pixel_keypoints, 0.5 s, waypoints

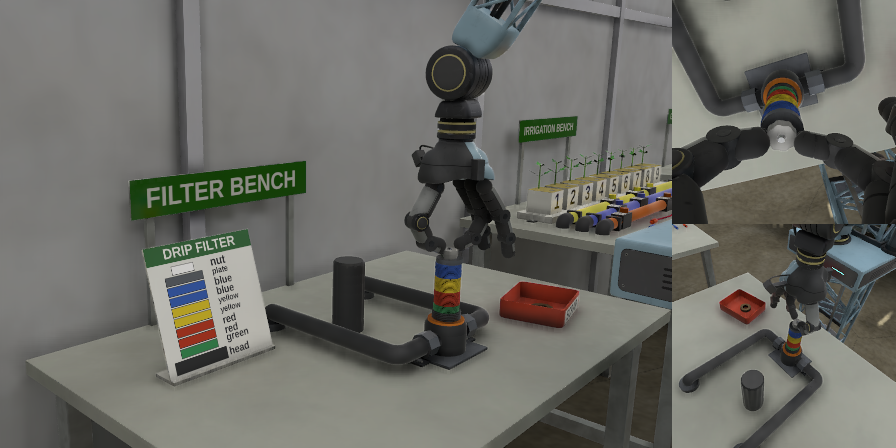R 185 40 1105, -1 98 21, 88 -9 46, 20, tips 0 -24 159, 30 94 176, 0 19 161, -30 95 176. Camera 448, 1 -98 -21

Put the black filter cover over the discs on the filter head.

R617399494601512492626507496t500496499i500524486m500507499r500525485
